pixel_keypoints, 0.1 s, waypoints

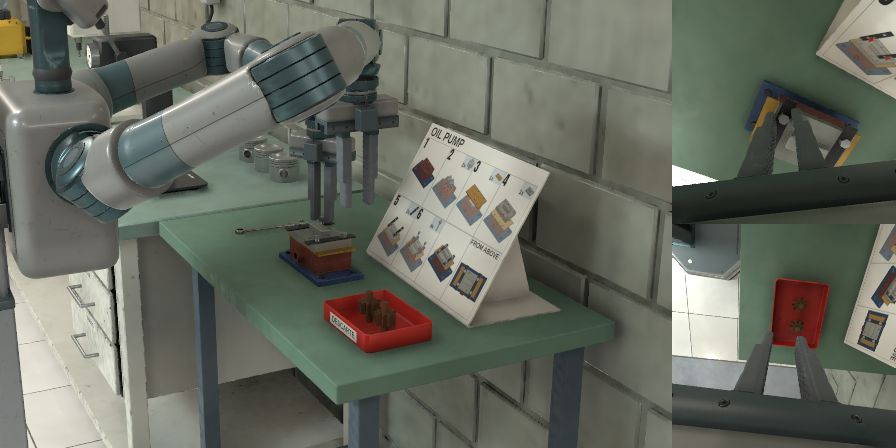R 35 -43 1771, 1 95 31, 91 -14 39, 30. L -28 -19 2172, -1 95 31, 85 17 -49, 21. Camera 756, 0 -95 -31

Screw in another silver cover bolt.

R520354500507462500534457500 L485399500490486502481484498
